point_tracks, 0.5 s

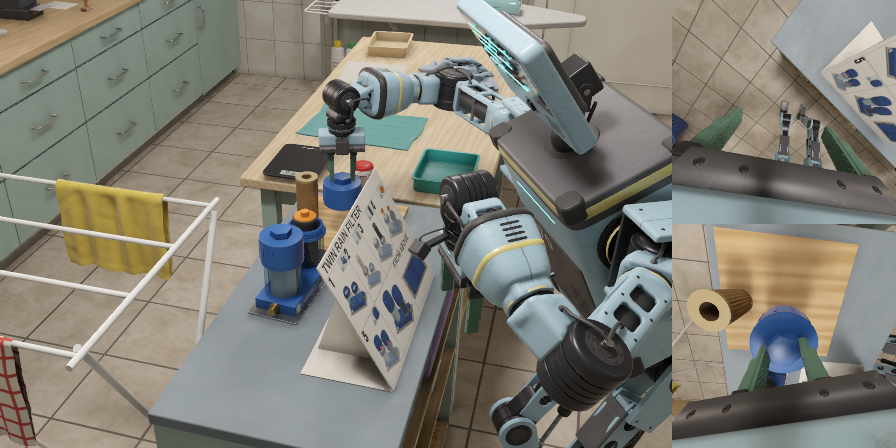R 16 -121 1973, 2 86 51, 100 -3 2, 40. L 205 134 1323, 1 86 51, -21 -50 84, 110. Base. Camera 1876, -1 -86 -51
0: (340.7, 130.3, 1.912)
1: (329.2, 175.0, 1.972)
2: (353.4, 174.3, 1.973)
10: (463.1, 242.3, 1.261)
11: (445.0, 281.2, 1.377)
12: (471.8, 326.7, 1.268)
base: (0.000, 0.000, 0.000)

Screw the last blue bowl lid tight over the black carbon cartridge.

0: (334.7, 118.3, 1.797)
1: (326.6, 167.7, 1.850)
2: (345.1, 163.9, 1.865)
10: (463.2, 242.4, 1.261)
11: (445.1, 281.3, 1.377)
12: (471.8, 326.8, 1.268)
